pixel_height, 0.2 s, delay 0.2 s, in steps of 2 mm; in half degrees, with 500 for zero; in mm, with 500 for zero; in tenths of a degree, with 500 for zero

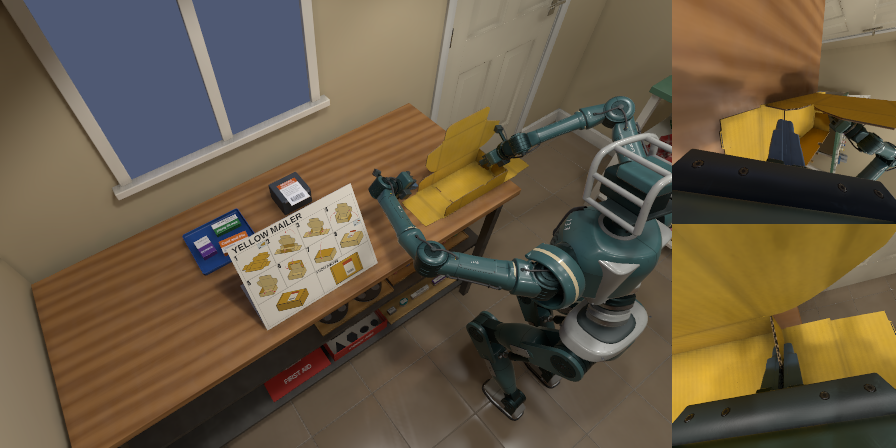R 521 1207 1224, -31 83 46, 84 1 55, 3. L 226 1156 1060, 63 56 54, 60 -79 13, 0. Base. Camera 2095, -4 79 61, 100 5 0

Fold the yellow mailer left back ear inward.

R482163439500500500502 L404183459490482486504 B500500500
